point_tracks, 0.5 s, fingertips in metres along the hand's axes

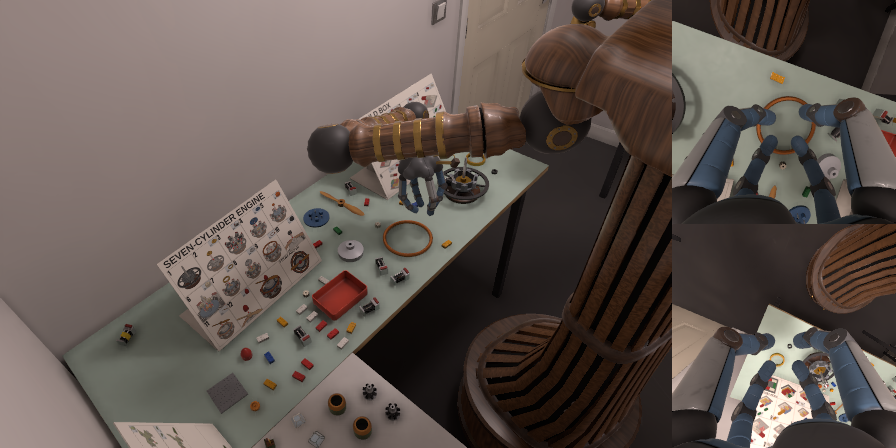R 721 -404 1547, 9 71 70, -90 36 -26, 43, tips 0 -32 179, 32 0 179, 0 31 179, -32 0 179. L 273 -59 1511, 18 87 45, 25 40 -88, 51, tips 0 42 179, 30 0 179, 0 -28 179, -30 -1 179. Base. Camera 1965, -9 -71 -70
0: (572.2, 59.6, 1.463)
1: (570.4, 92.5, 1.555)
2: (555.0, 98.4, 1.539)
3 thumb: (0.000, -0.032, 0.179)
4 index: (0.032, 0.000, 0.179)
5 middle: (0.000, 0.031, 0.179)
6 ring: (-0.032, 0.000, 0.179)
10: (419.3, 168.2, 1.457)
11: (428.1, 208.3, 1.480)
12: (418.7, 200.0, 1.542)
13 thumb: (0.000, 0.042, 0.179)
14 index: (0.030, 0.000, 0.179)
15 middle: (0.000, -0.028, 0.179)
16 ring: (-0.030, -0.001, 0.179)
base: (0.000, 0.000, 0.000)

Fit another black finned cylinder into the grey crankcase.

0: (572.3, 59.8, 1.463)
1: (570.5, 92.6, 1.555)
2: (555.0, 98.5, 1.539)
5 middle: (0.000, 0.032, 0.179)
10: (419.2, 194.4, 1.382)
11: (407.2, 235.6, 1.413)
12: (416.9, 226.5, 1.467)
